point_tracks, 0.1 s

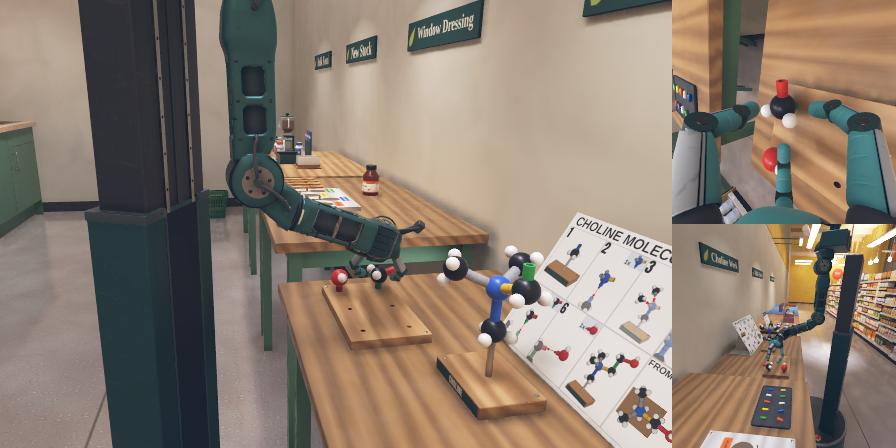R 102 99 1166, 4 56 83, -18 82 -54, 67, tips 0 -41 152, 36 21 152, -36 21 152. Base. Camera 489, 2 -97 -26
0: (380.0, 237.8, 1.066)
1: (380.4, 249.3, 1.189)
2: (375.5, 280.8, 1.142)
3: (0.000, -0.041, 0.152)
4: (0.036, 0.021, 0.152)
5: (-0.036, 0.021, 0.152)
base: (0.000, 0.000, 0.000)

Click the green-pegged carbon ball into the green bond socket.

0: (380.2, 238.9, 1.073)
1: (380.5, 251.3, 1.194)
2: (375.9, 280.4, 1.150)
3: (0.000, -0.036, 0.152)
4: (0.032, 0.019, 0.152)
5: (-0.032, 0.019, 0.152)
